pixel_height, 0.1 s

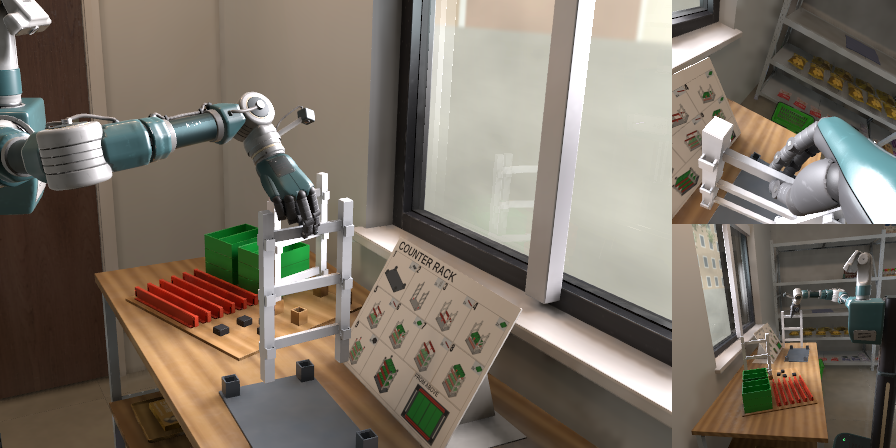R -45 404 1258, 21 97 12, 48 0 -88, 3, tips 15 37 124, 25 54 126, 5 55 126, -10 43 56, -22 42 51. Base. Camera 776, 1 30 95, 100 -2 0

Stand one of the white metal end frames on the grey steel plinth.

R312237376500505500497t503518493i497491496m500492496r500500500l500500500
